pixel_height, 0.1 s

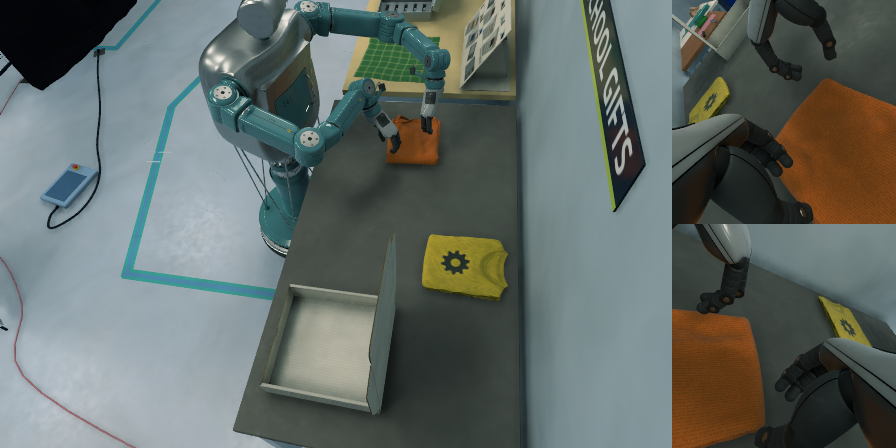R 34 1143 1118, 0 99 12, 61 9 -79, 42, tips 15 18 124, 21 75 126, 4 75 126. L 183 1138 1193, 11 98 15, 29 -18 94, 42, tips 15 -18 124, 21 -75 125, 4 -76 125. Base. Camera 1230, -11 82 57, 99 13 0

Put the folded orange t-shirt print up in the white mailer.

R389145080504514498501t500500500i500499500m500500500 L430130091499506497501t500500500i500500500m500500500 B500500500
